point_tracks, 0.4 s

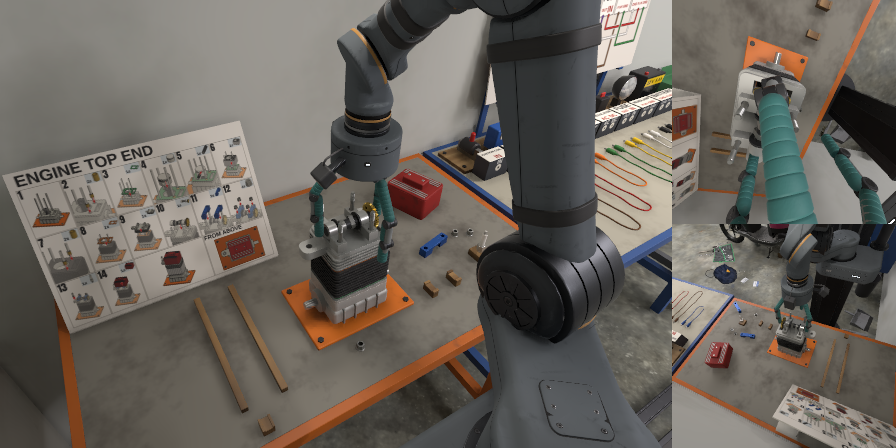R 39 17 730, -2 77 64, 100 1 1, 118. Base. Camera 684, 2 -76 -65
0: (362.5, 173.0, 0.653)
1: (317.0, 232.4, 0.729)
2: (399.1, 233.6, 0.731)
base: (0.000, 0.000, 0.000)

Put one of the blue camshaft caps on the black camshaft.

0: (363.0, 166.2, 0.646)
1: (317.1, 227.2, 0.721)
2: (399.8, 228.0, 0.724)
